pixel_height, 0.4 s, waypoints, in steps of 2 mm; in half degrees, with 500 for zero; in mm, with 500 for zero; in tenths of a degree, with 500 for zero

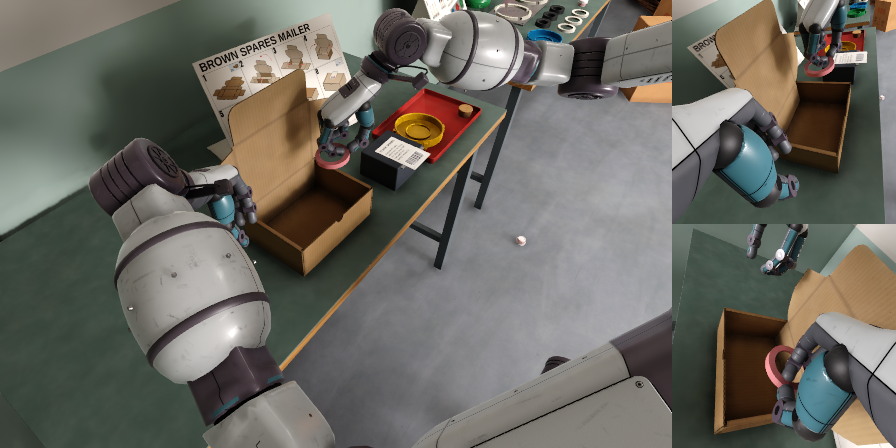R 16 592 751, 1 100 0, -94 0 -34, 0, tips 24 44 134, 27 69 135, 9 55 83. L -164 575 524, 27 96 -1, -1 0 -100, 32, tips 21 -32 153, 30 -84 155, 6 -84 155. Base. Camera 1540, 0 74 68, 100 0 0

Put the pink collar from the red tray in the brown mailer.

R326185439500498500500t501505498i501496498m500500497 L243225483500500500501t500500500i500500500m500500500 B500500500
